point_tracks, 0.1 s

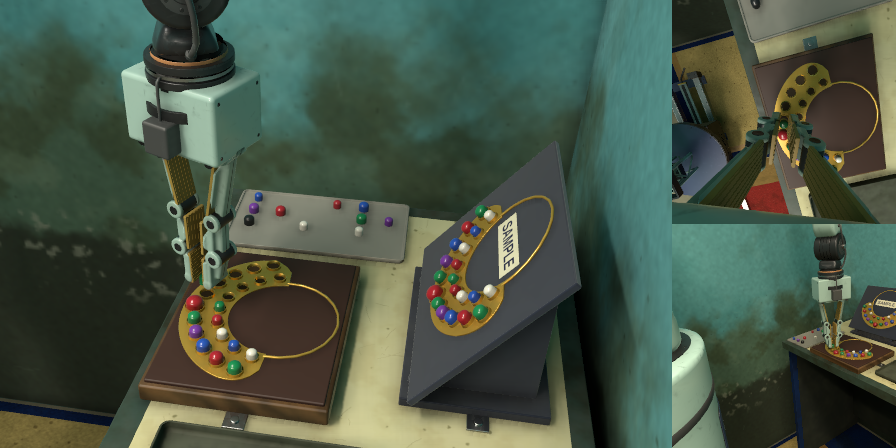R -152 46 942, -3 83 56, 85 31 -42, 13. Camera 639, 3 -83 -55
0: (197.7, 173.2, 0.875)
1: (193.4, 257.3, 0.949)
2: (215.7, 266.7, 0.936)

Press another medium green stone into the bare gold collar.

0: (198.3, 173.0, 0.876)
1: (198.1, 259.1, 0.947)
2: (211.6, 264.8, 0.938)
